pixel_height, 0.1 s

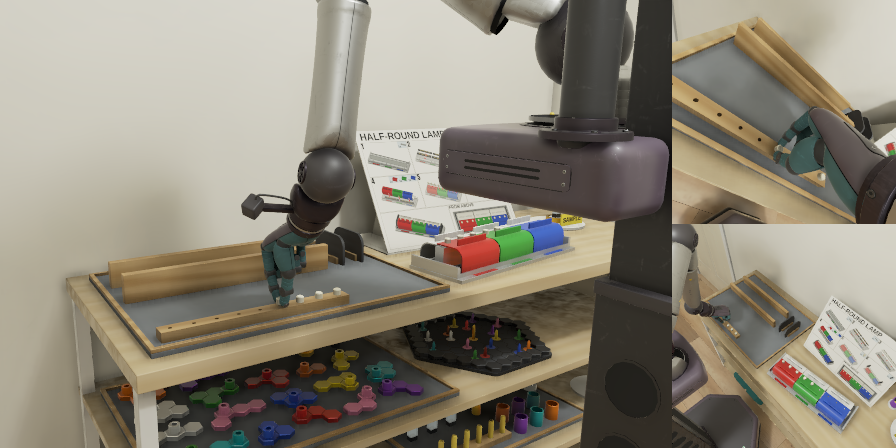R -86 328 937, 0 100 0, -54 0 84, 1, tips 15 35 125, 16 59 126, 7 44 66, -9 41 58, -22 41 53. Base. Camera 369, 0 22 98, 100 -1 0

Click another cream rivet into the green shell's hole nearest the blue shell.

R281269083500500500499t501508498i501491497m500500498r499501499l500500499 B500500500
